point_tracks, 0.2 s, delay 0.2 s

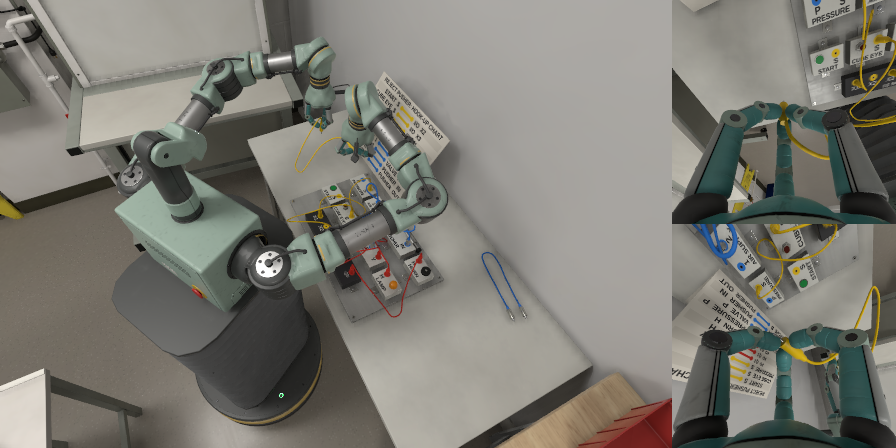R 57 -222 1088, -3 30 95, -80 -58 16, 10, tips 0 -13 131, 14 7 132, -10 6 131. L -48 -331 1196, 0 57 82, 62 65 -45, 6, tips 0 10 145, 10 -6 145, -10 -6 145. Base. Camera 1044, 0 -57 -82
0: (357.5, 127.0, 0.974)
1: (358.1, 151.9, 1.086)
2: (349.9, 146.4, 1.091)
3: (0.000, -0.013, 0.131)
4: (0.014, 0.007, 0.132)
5: (-0.010, 0.006, 0.131)
10: (319.3, 91.3, 1.098)
11: (322.9, 125.0, 1.190)
12: (318.1, 120.8, 1.202)
13: (0.000, 0.010, 0.145)
14: (0.010, -0.006, 0.145)
15: (-0.010, -0.006, 0.145)
base: (0.000, 0.000, 0.000)

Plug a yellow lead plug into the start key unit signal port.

0: (357.3, 126.9, 0.975)
1: (356.6, 150.9, 1.087)
2: (351.2, 147.3, 1.091)
3: (0.000, -0.010, 0.129)
4: (0.002, 0.000, 0.123)
5: (-0.003, 0.007, 0.128)
10: (319.3, 91.2, 1.098)
11: (322.7, 124.8, 1.191)
12: (318.2, 120.9, 1.202)
13: (0.000, -0.005, 0.136)
14: (-0.010, 0.006, 0.131)
15: (0.012, 0.007, 0.129)
base: (-0.048, -0.082, 0.003)
